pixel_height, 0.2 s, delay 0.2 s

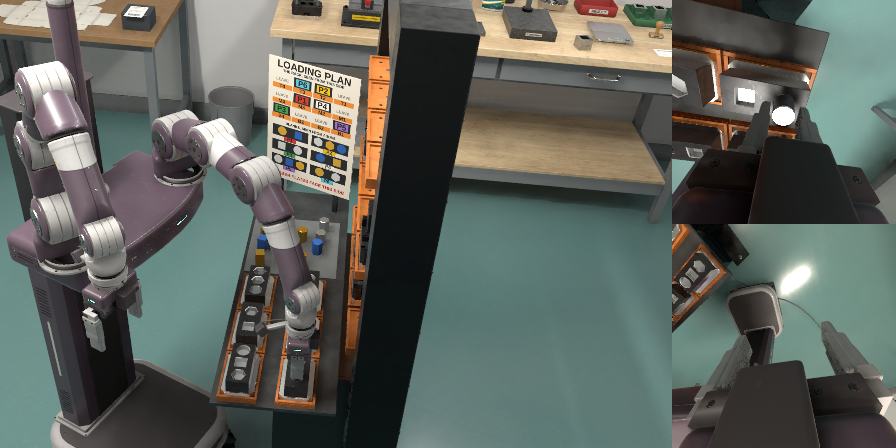R -348 1039 999, 0 100 1, -47 1 -88, 94. L 6 1314 1164, 0 100 0, -5 0 -100, 36. Base. Camera 1399, 4 60 80, 100 -7 0

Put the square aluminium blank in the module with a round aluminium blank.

R116325360500500500500 L297336130501498500500 B500500500
